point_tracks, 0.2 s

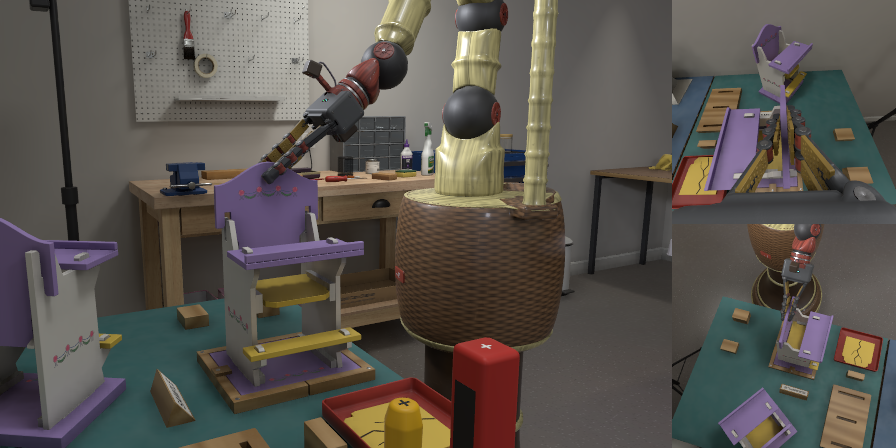R -106 -85 957, -69 69 -23, -46 -17 87, 8. Camera 419, 0 -98 -19
0: (321.0, 123.3, 0.985)
1: (273.4, 172.0, 0.945)
2: (267.1, 170.4, 0.969)

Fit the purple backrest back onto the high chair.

0: (321.4, 126.2, 0.985)
1: (272.9, 174.7, 0.949)
2: (268.4, 173.5, 0.966)
